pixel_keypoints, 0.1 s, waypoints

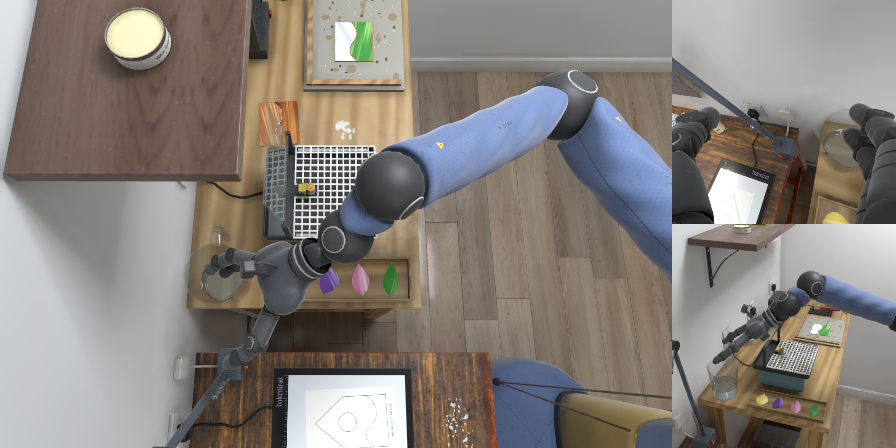R -180 146 743, -73 49 47, -24 -84 49, 141, tips 0 -83 177, 15 81 178, -15 81 178. Camera 1900, 0 -25 -97

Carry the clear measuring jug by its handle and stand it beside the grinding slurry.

R420577519377687536376547529t500500500i500500500m500500500
